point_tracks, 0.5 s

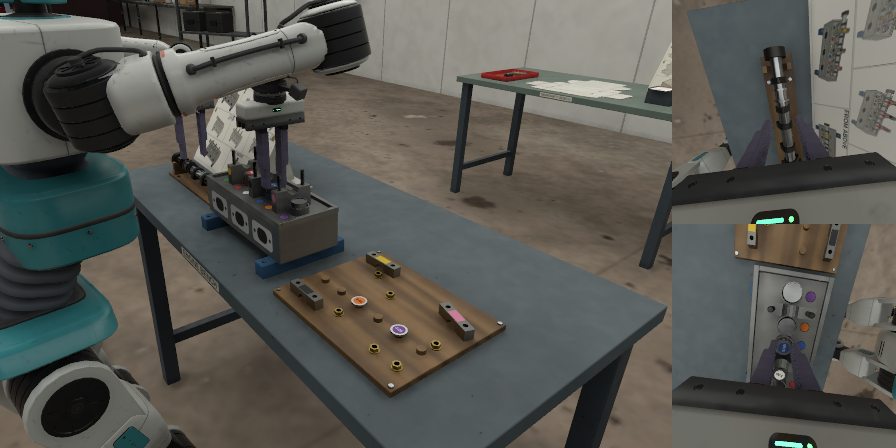R -129 -91 1040, -1 90 43, -80 25 -54, 26. L -393 -197 1378, -1 90 43, 80 -25 55, 45. Base. Camera 504, 1 -90 -43
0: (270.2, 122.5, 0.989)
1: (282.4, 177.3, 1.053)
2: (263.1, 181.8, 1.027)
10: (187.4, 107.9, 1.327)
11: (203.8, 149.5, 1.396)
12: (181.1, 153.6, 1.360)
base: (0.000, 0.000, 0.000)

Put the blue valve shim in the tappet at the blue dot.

0: (270.2, 123.3, 0.989)
1: (285.5, 177.3, 1.057)
2: (259.9, 183.3, 1.024)
10: (187.5, 107.9, 1.327)
11: (203.8, 149.5, 1.396)
12: (181.1, 153.6, 1.360)
